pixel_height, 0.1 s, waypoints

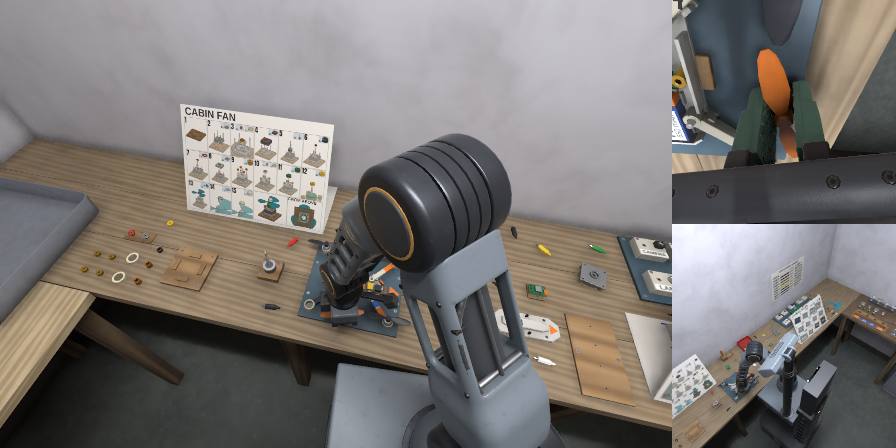R 14 711 294, 0 100 0, 8 0 -100, 17. Base. Head 8 52. Camera 748, 0 79 62, 100 0 0

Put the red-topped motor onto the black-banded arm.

R340308066500499500496 B500500500 E498500
